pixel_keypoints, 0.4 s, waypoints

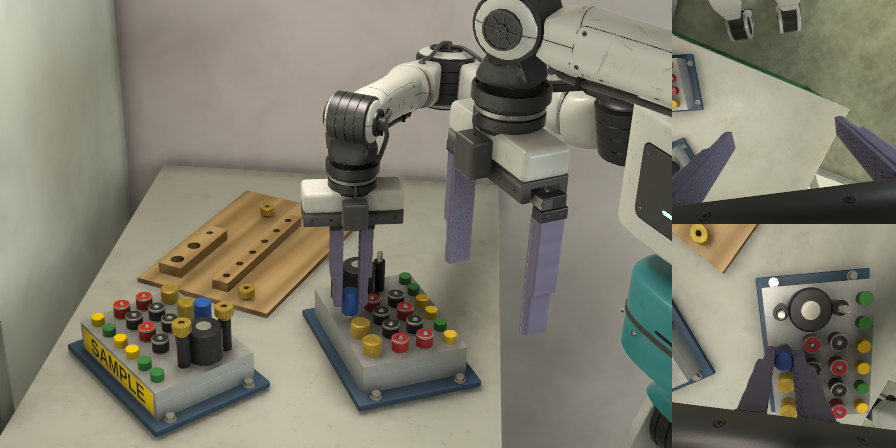R 19 95 1514, -1 88 48, 99 -4 10, 22. L 150 56 1062, -1 88 47, 40 44 -80, 128. Base. Camera 894, 1 -88 -47

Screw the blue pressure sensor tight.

R515487500499602503526606497 L666414500698643499618531500 B500500500
